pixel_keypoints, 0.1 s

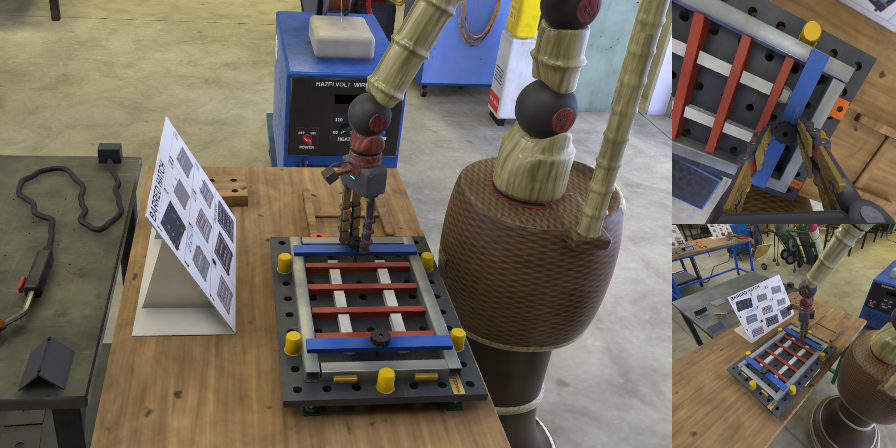R 44 30 1546, -7 85 52, -55 -47 69, 43. Base. Camera 933, 7 -85 -52

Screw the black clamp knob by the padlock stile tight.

R525444501531529503509510498 B500500500
